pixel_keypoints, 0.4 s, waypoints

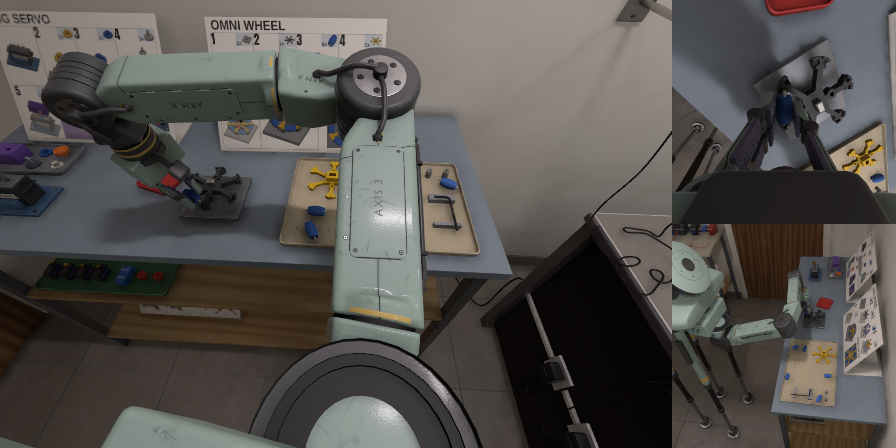R -301 -63 584, 5 41 91, 52 -79 33, 20. Base. Camera 489, 0 -62 -79

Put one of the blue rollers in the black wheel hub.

R315401521348466516359448511 B500500500
